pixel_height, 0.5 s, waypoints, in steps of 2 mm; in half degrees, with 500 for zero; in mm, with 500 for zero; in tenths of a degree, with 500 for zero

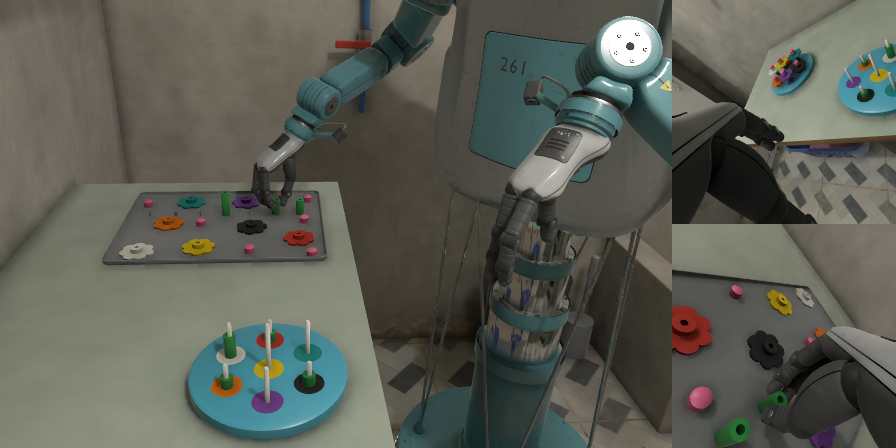R -110 477 1057, 0 100 0, -86 0 -51, 10, tips 15 33 125, 24 58 126, 7 58 126. L 213 299 548, 0 100 0, 69 0 72, 96, tips 15 12 123, 21 -106 124, 4 -106 125. Base. Camera 1290, 1 44 90, 100 -2 0

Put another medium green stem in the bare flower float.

R275200407500500500490t501510497i500496499m499494497 B500500500
